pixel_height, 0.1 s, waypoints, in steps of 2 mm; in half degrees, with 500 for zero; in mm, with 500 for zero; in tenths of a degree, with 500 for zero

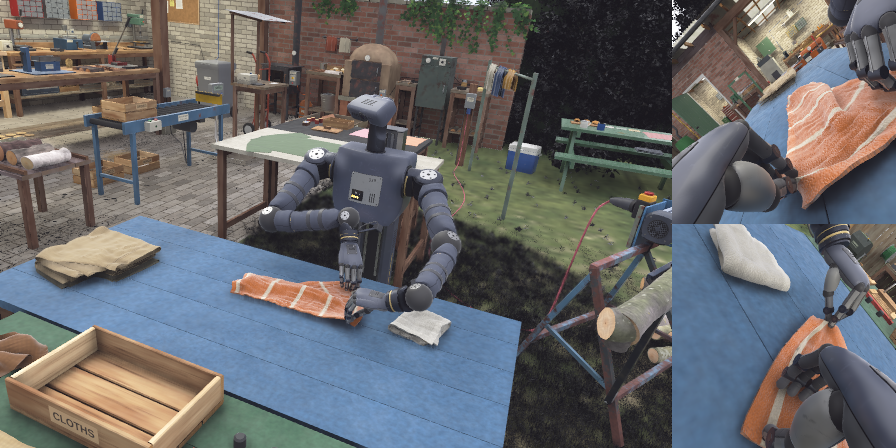R 126 799 1442, 1 100 -3, 14 -3 -99, 40, tips 15 19 124, 21 74 125, 4 74 125, -12 75 122, -28 77 109. L 114 784 1226, -43 88 17, 83 47 -32, 0, tips 15 -44 124, 22 -56 127, 4 -42 123, -12 -47 122, -27 -49 109. Base. Camera 1621, 3 38 93, 100 -9 0

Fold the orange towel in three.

R352285408500500500499t500500500i500500500m500500500r500501500l500500500 L351315419500500500501t506459475i497530486m501507494r500500500l500500500 B500500500
